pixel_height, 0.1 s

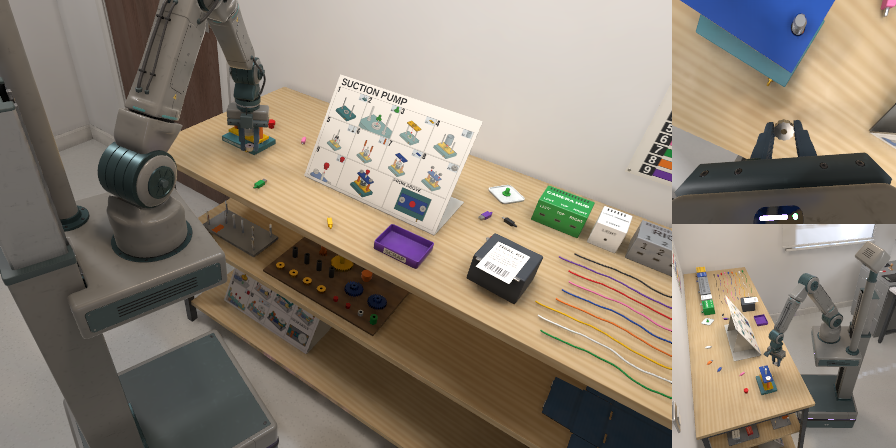R -203 688 1218, -1 100 -1, 100 1 2, 27. Base. Camera 751, 4 62 79, 100 -7 0

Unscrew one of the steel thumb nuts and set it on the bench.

R248150047499523500473
